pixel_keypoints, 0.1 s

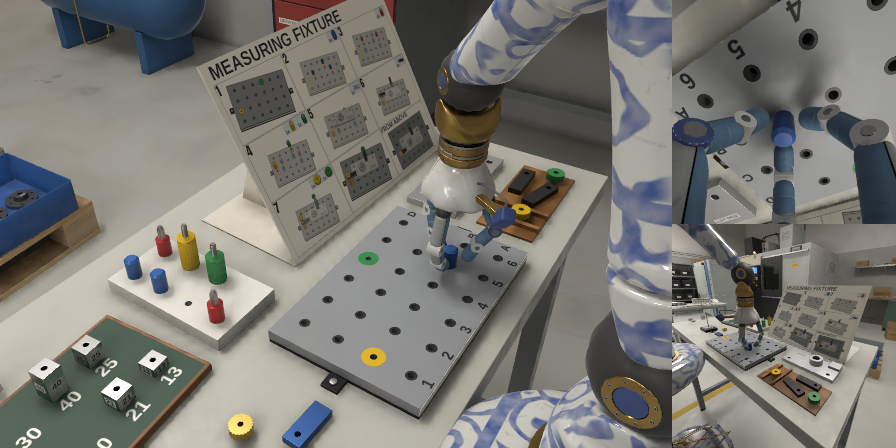R 155 38 868, 1 80 60, -100 -3 6, 30, tips 0 -23 146, 20 11 146, -20 11 146. Base. Camera 593, -1 -80 -60

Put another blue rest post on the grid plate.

R622422496633536496593534496t500500500i500500500m500500500 B500500500
